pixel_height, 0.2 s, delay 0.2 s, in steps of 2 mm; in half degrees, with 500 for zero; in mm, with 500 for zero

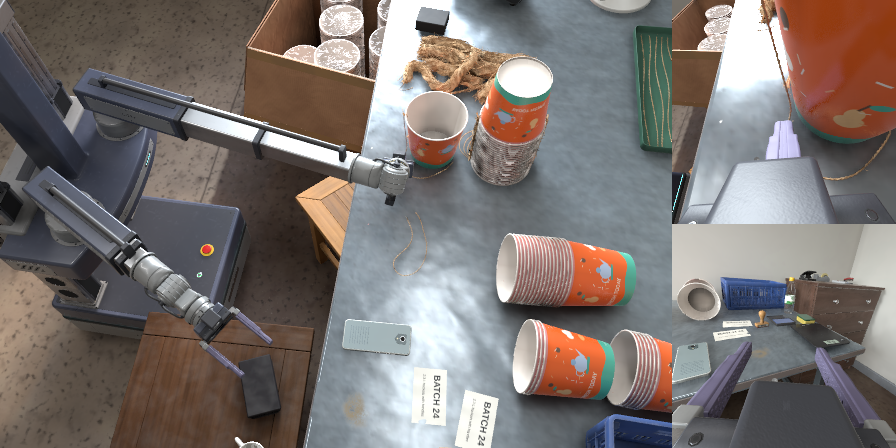R -259 1304 414, 78 10 -62, -62 0 -78, 80. L 96 1434 1018, 15 65 75, 98 0 -19, 0. Camera 2199, -5 87 49, 100 6 0

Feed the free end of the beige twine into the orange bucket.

R252355448500500500500 L400157395514507496500
